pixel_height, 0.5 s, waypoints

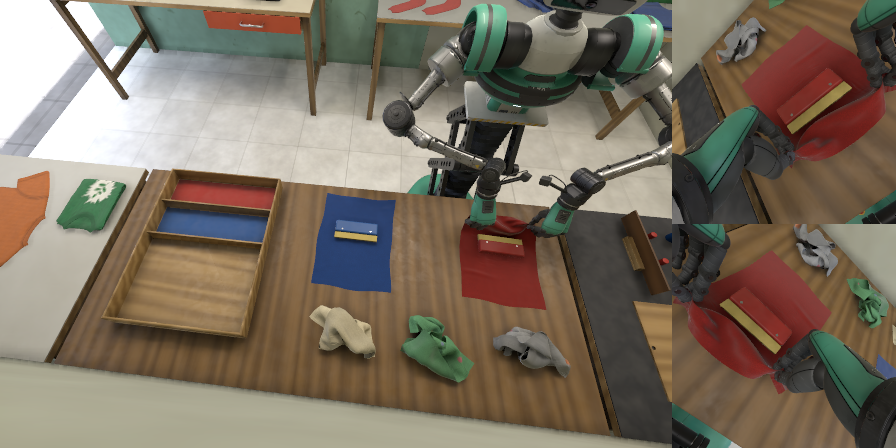R 497 899 506, 9 96 28, 4 28 -96, 0, tips 15 40 125, 24 51 126, 5 50 125, -13 47 121, -27 49 110. L 672 897 475, -2 96 28, 27 -27 93, 0, tips 16 -32 123, 21 -44 124, 6 -43 123, -13 -47 122, -28 -49 109. Base. Camera 962, 1 88 48, 100 -1 0

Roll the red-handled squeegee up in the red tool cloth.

R477221066507499500500t503530486i495482492m500493497r500501500l500500500 L533228068508501498500t502476490i498514492m499504497r500499500l501500500 B500500500
